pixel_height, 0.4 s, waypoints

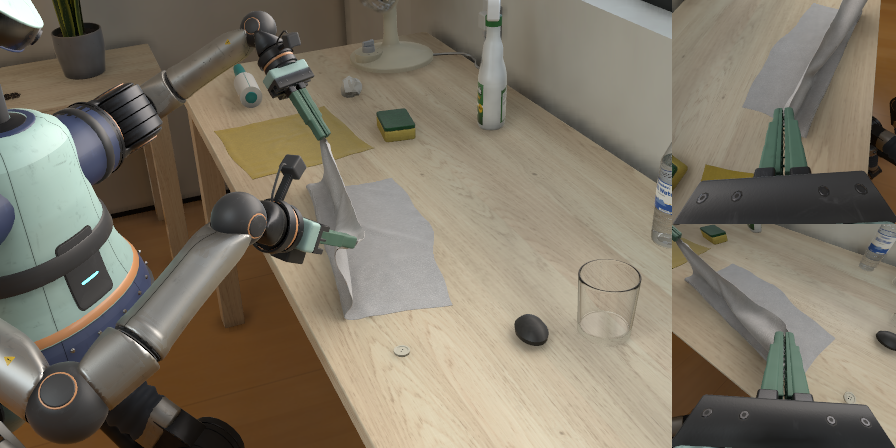R -29 637 1067, 54 55 64, 77 0 -64, 2. L -69 637 1453, 47 69 -55, -76 0 -65, 1. Camera 745, -3 50 87, 100 7 0

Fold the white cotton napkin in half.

R361240106500500500498 L336131106500500500499
